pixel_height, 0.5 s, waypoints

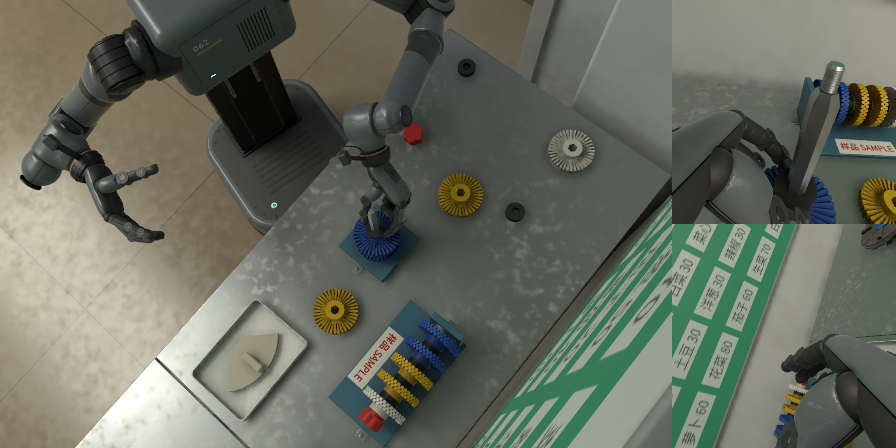R -473 1143 403, 99 -6 -10, -8 34 -94, 96, tips 17 -13 122, 29 106 123, 6 107 125, -18 107 121. L -82 1413 430, -37 74 -57, -88 -9 46, 22, tips 18 -19 124, 26 -72 125, 6 -45 64, -14 -43 56. Base. Camera 1534, -12 95 29, 99 12 0

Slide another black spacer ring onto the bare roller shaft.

R150202390 L378224113500500500485t501484497i498517495m500500500r500500501 B500500500
